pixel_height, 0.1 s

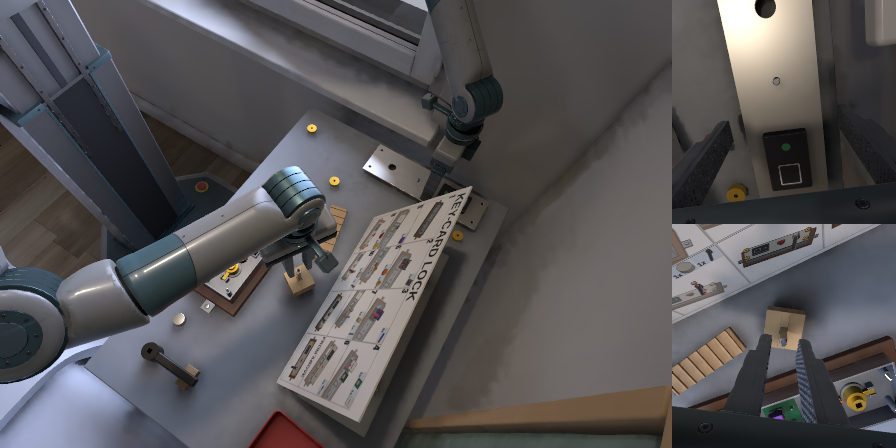R -35 747 288, 0 100 0, -88 0 -47, 26. L 278 795 529, 0 100 0, 53 0 85, 107. Base. Camera 852, 5 89 45, 100 -5 0

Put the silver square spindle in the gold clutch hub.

R297269076499499499498 B500500500
